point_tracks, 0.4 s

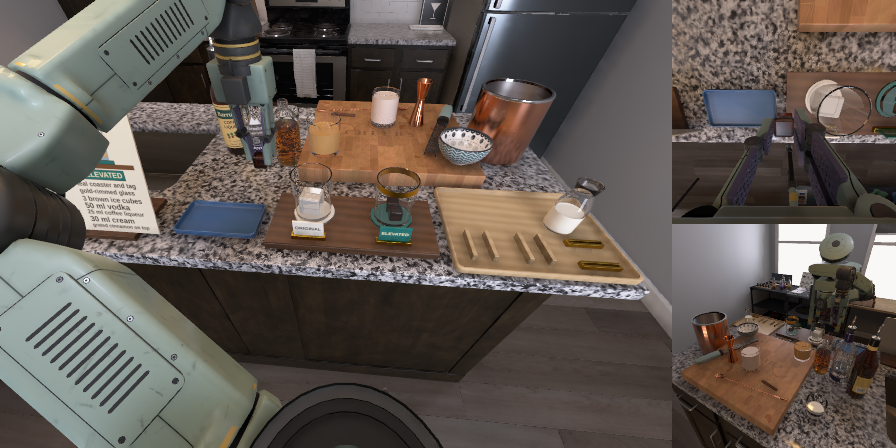R -143 -138 500, -1 71 71, 100 7 -6, 25. Base. Head 5 45. Camera 427, 0 -71 -71
0: (243.1, 78.8, 0.415)
1: (246.3, 148.3, 0.502)
2: (270.1, 149.6, 0.499)
base: (0.000, 0.000, 0.000)
head: (0.088, 0.784)

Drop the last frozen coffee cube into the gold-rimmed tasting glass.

0: (310.2, 80.4, 0.410)
1: (304.3, 150.5, 0.496)
2: (323.9, 151.5, 0.494)
